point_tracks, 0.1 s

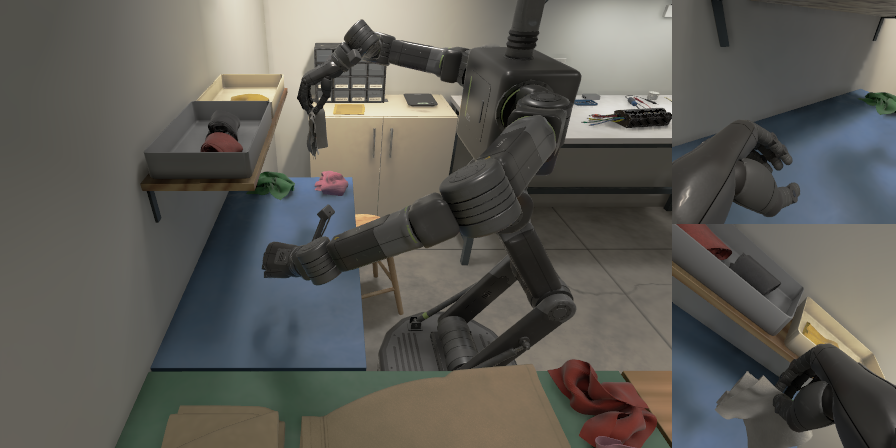R -62 -317 1157, -13 83 54, -99 -10 -8, 1, tips 16 43 122, 21 58 125, 4 58 124, -13 54 122, -27 56 109. L -109 87 977, 8 28 96, 96 22 -15, 23, tips 15 -27 124, 21 -65 126, 4 -66 125, -13 -67 121, -28 -68 109. Base. Camera 1538, 0 -84 -55
0: (317.2, 64.3, 1.092)
1: (316.4, 109.6, 1.158)
2: (309.0, 108.7, 1.156)
3: (0.016, 0.043, 0.122)
4: (0.021, 0.058, 0.125)
5: (0.004, 0.058, 0.124)
6: (-0.013, 0.054, 0.122)
7: (-0.027, 0.056, 0.109)
10: (277.5, 248.3, 0.863)
11: (297.3, 262.0, 0.974)
12: (279.8, 257.7, 0.981)
13: (0.015, -0.027, 0.124)
14: (0.021, -0.065, 0.126)
15: (0.004, -0.066, 0.125)
16: (-0.013, -0.067, 0.121)
17: (-0.028, -0.068, 0.109)
base: (0.000, 0.000, 0.000)

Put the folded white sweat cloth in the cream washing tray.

0: (316.0, 51.2, 1.102)
1: (314.9, 96.8, 1.167)
2: (307.8, 95.9, 1.166)
3: (0.016, 0.048, 0.120)
4: (0.020, 0.053, 0.123)
5: (0.004, 0.056, 0.123)
7: (-0.027, 0.057, 0.109)
10: (277.6, 248.5, 0.863)
11: (297.5, 262.2, 0.974)
12: (279.8, 257.8, 0.981)
13: (0.015, -0.028, 0.124)
16: (-0.013, -0.067, 0.122)
17: (-0.027, -0.069, 0.109)
